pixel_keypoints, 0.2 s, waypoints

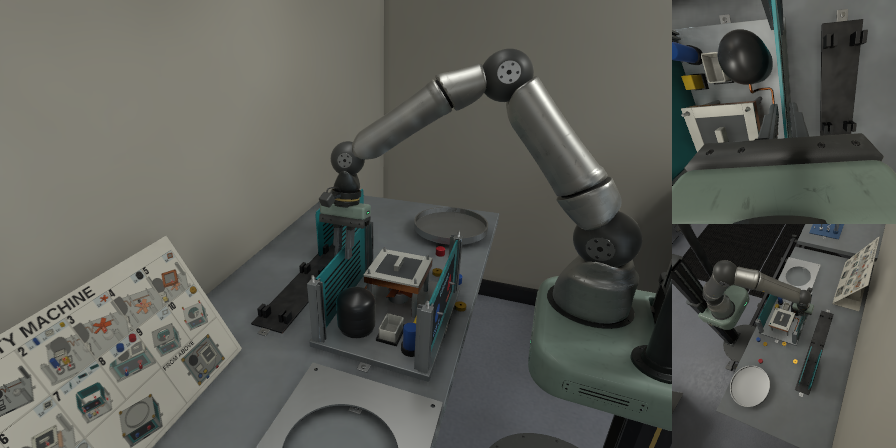R 17 68 1018, -4 96 27, -91 -15 40, 16. Base. Camera 671, -5 -89 -44

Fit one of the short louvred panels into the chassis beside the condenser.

R509461495513536495499532495
